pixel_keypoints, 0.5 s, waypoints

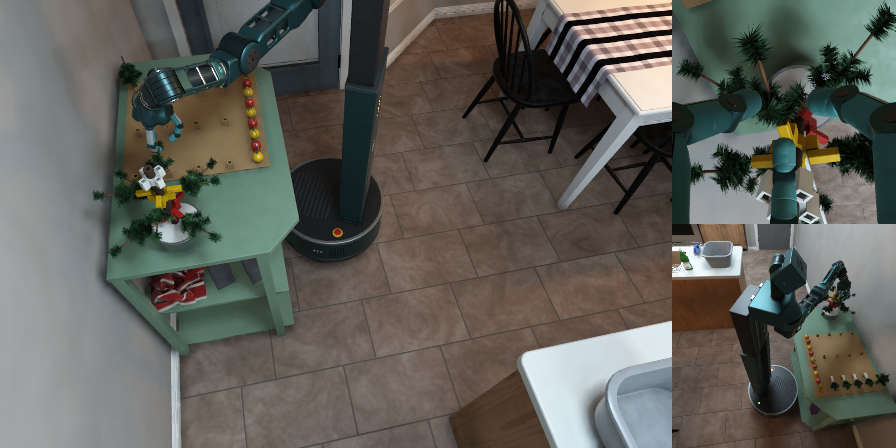R -476 -228 1211, -15 51 85, 82 55 -19, 38, tips 0 -27 152, 24 14 152, -24 14 152. Base. Camera 2048, 2 -53 -85

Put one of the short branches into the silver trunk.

R295298555297335551299361535t500500500i500500500m500500500 B500500500
